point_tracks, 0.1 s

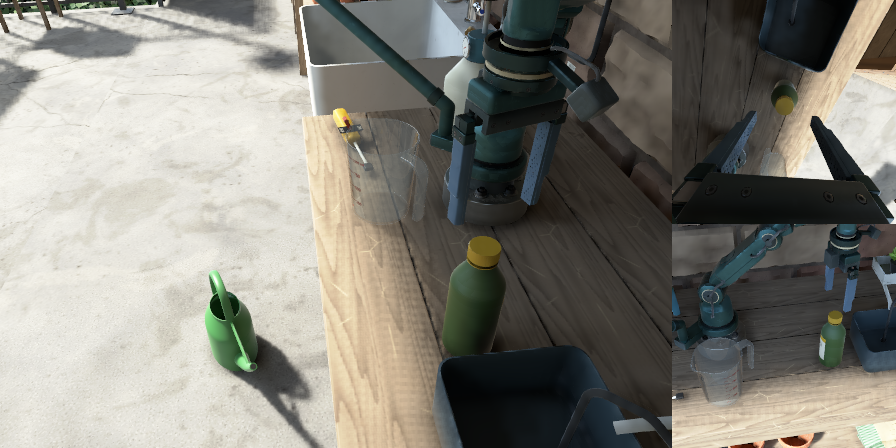R 168 -24 559, 3 77 63, -94 24 -25, 80. Camera 572, -3 -78 -63
0: (514.4, 95.8, 0.483)
1: (533.4, 189.8, 0.571)
2: (452.1, 211.9, 0.546)

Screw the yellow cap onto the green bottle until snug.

done
